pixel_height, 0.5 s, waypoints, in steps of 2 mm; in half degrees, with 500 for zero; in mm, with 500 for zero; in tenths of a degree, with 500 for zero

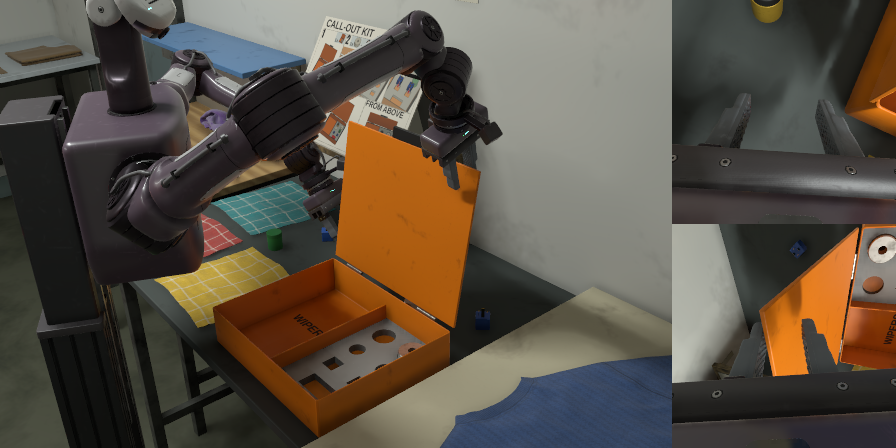R 185 506 1161, 18 92 35, -76 35 -55, 32. L -11 777 1475, 47 82 -32, -55 -1 -83, 60. Base. Camera 1646, -2 45 89, 100 6 0

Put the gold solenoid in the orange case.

R454175572499500499499 L349235435 B500500500
